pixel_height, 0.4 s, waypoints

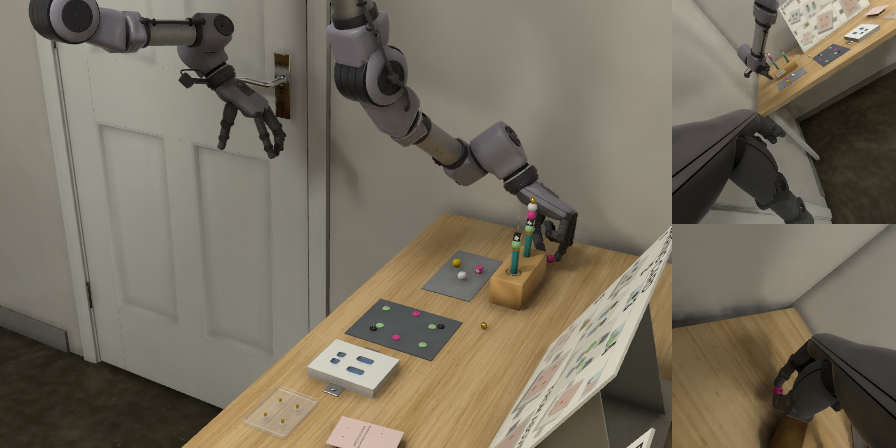R 398 671 1308, 0 97 -24, 97 -6 -24, 2, tips 13 33 124, 21 57 126, 5 44 67, -11 40 60, -27 38 55. L -177 563 1566, 0 100 0, -94 0 35, 96, tips 15 12 123, 26 -105 124, 5 -106 125, -16 -106 122, -40 -102 103. Base. Camera 699, 0 42 91, 100 -1 0

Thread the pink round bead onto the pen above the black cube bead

R557208118500500500498t503505499i499494497m500500499r500500499l500501499 L247146137 B500500500
